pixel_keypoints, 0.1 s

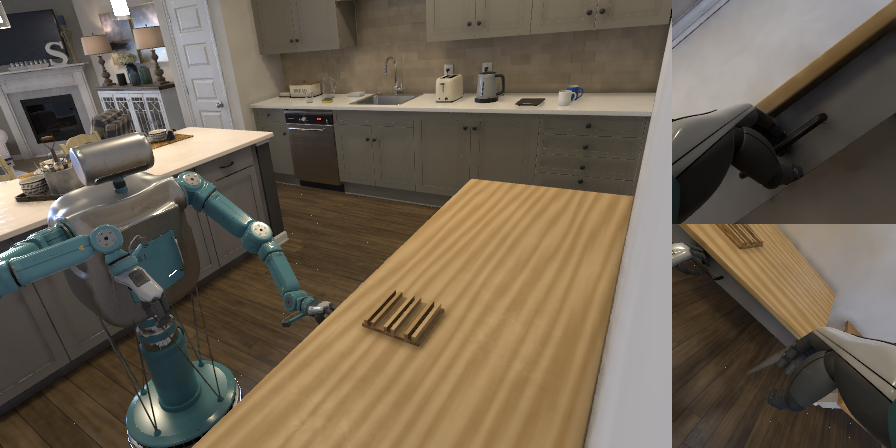R -450 231 1067, -2 86 50, 82 30 -49, 35, tips 15 22 124, 21 72 125, 4 72 125. L 16 329 1303, 65 68 -35, -34 66 67, 25, tips 15 -22 124, 21 -65 124, 4 -59 121. Base. Camera 1616, -11 -90 -43

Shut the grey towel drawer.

R310579499t500499500i500500500m500500500 L481614497502665502510650492t500500500i501485502m499475504 B500500500
